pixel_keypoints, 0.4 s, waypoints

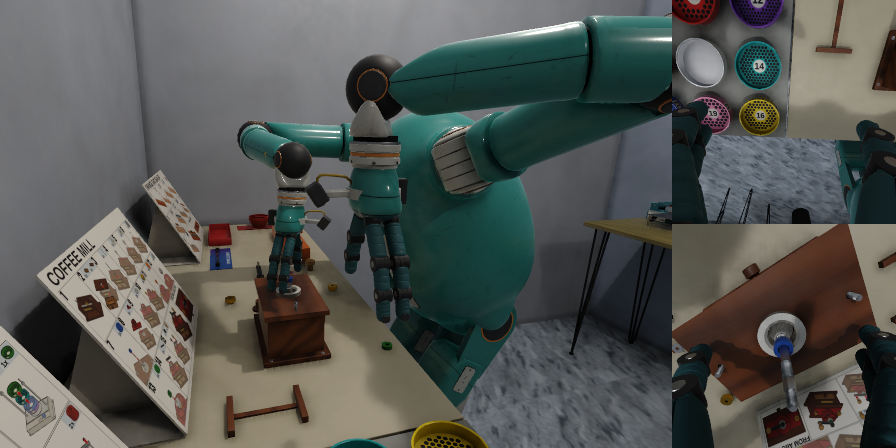R -99 105 818, -6 98 17, -17 15 -97, 126, tips 0 -75 146, 12 73 147, -12 74 147. L 42 75 500, -2 97 23, -28 -23 93, 126, tips 0 75 145, 12 -74 147, -12 -74 147. Base. Camera 442, 2 -97 -24

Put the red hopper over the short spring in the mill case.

R437473531447544522423567542t500510500i500492500m500492500 B500500500
